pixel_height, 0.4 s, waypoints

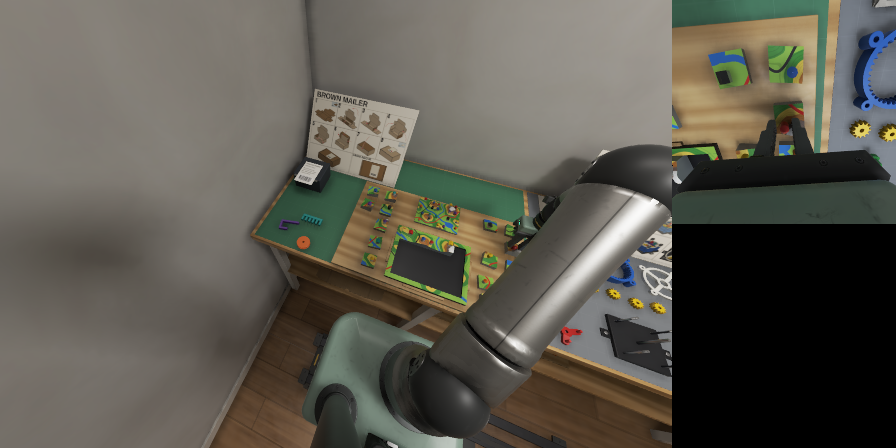R 610 674 354, 0 100 0, 93 0 -36, 22. Base. Camera 724, 0 84 55, 100 0 0

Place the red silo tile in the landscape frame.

R516244051500500500478 B500500500
